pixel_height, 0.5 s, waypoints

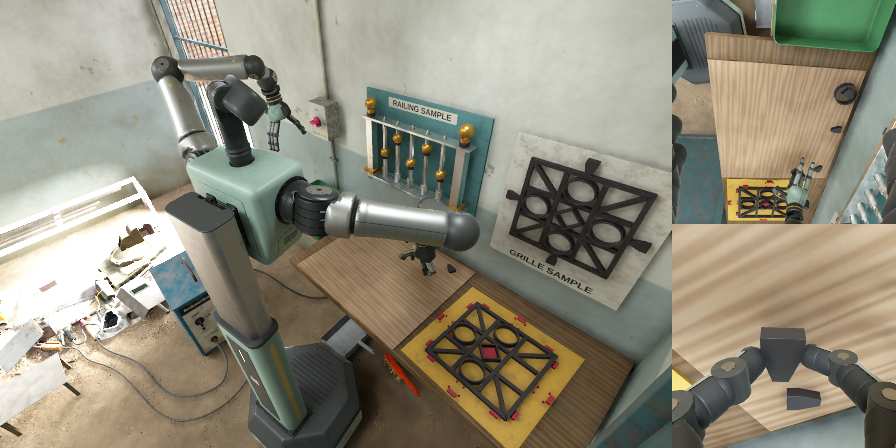R 254 987 902, 17 98 5, -27 -1 96, 21, tips 0 -21 144, 23 79 144, 0 18 146, -23 84 143. L -246 570 1269, 17 98 -7, 74 -8 67, 126, tips 0 76 145, 23 -74 147, 0 -74 147, -23 -74 147. Base. Camera 1058, -6 63 78, 100 10 0

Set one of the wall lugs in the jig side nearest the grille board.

R438293069500573500485t500515495i500499500m500479491r500505497 L288138488 B500500500
